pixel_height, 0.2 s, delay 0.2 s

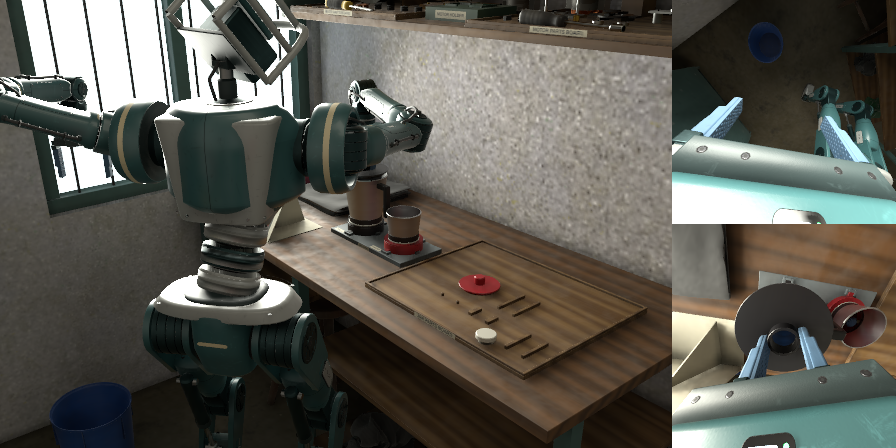R 66 564 1839, 0 100 0, 85 0 -53, 41. L -644 494 1608, -1 100 -1, 100 0 -7, 110. Base. Camera 779, -1 38 93, 100 3 0

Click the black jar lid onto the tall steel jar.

R364164213500500500490 L084171285 B500500500
